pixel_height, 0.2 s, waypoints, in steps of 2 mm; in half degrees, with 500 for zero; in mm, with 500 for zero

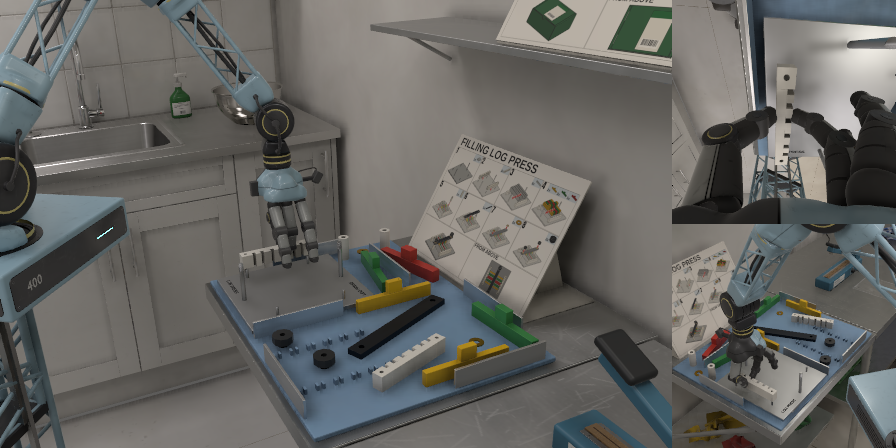R -141 603 1397, 1 100 -5, 41 -5 -91, 15, tips 0 -20 175, 30 95 176, 0 18 177, -30 94 176. Camera 1489, -2 37 93, 100 4 0

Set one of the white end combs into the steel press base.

R284244441500500500486t500529485i500500500m500455473r500500500
